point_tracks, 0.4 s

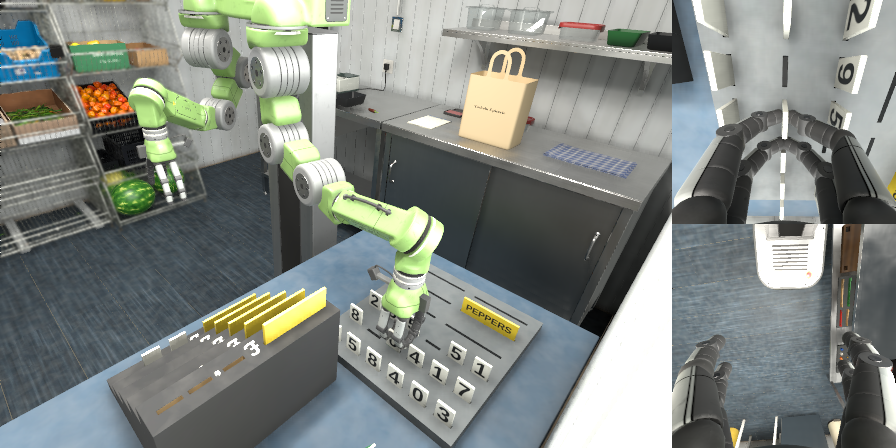R -482 -102 1125, -4 85 52, 63 42 -65, 126, tips 18 -74 147, 18 74 147, -18 74 147, -18 -74 147. L 130 232 812, -3 85 52, 70 -35 62, 0, tips 18 9 145, 18 -7 145, -18 -4 146, -18 6 146. Base. Camera 678, 4 -85 -52
0: (157.6, 147.0, 1.063)
1: (157.2, 178.2, 1.173)
2: (175.3, 196.9, 1.078)
3: (0.018, -0.074, 0.147)
4: (0.018, 0.074, 0.147)
5: (-0.018, 0.074, 0.147)
6: (-0.018, -0.074, 0.147)
10: (405.5, 291.2, 0.750)
11: (401.1, 333.2, 0.819)
12: (395.2, 338.3, 0.806)
13: (0.018, 0.009, 0.145)
14: (0.018, -0.007, 0.145)
15: (-0.018, -0.004, 0.146)
16: (-0.018, 0.006, 0.146)
base: (0.000, 0.000, 0.000)

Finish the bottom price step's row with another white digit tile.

0: (157.6, 147.0, 1.063)
1: (157.2, 178.3, 1.173)
2: (175.3, 196.9, 1.078)
10: (405.8, 288.3, 0.746)
11: (401.4, 330.8, 0.815)
12: (395.4, 335.9, 0.802)
13: (0.018, -0.007, 0.138)
14: (0.018, 0.017, 0.133)
15: (-0.018, 0.023, 0.130)
16: (-0.018, -0.021, 0.131)
